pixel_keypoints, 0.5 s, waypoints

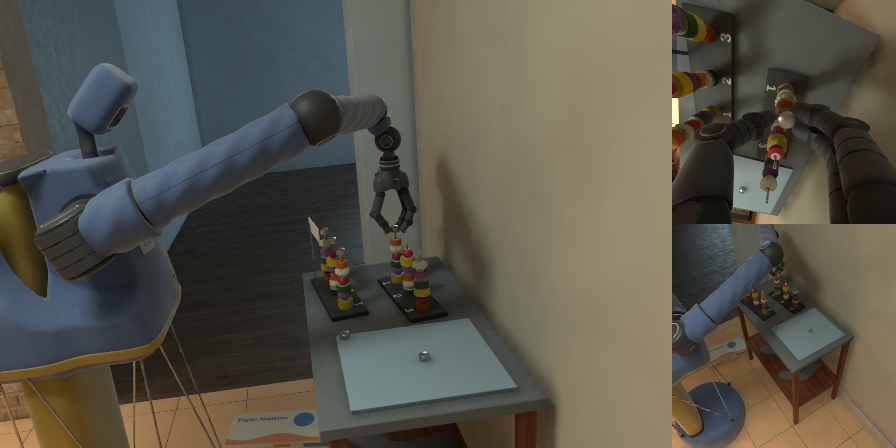R 176 5 1680, 10 95 30, 93 -19 31, 22, tips 0 -23 176, 15 20 178, -15 23 178. Base. Camera 736, -9 -95 -31

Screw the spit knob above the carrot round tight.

R554444499556505489559498509t500498500i500506501m500502500 B500500500
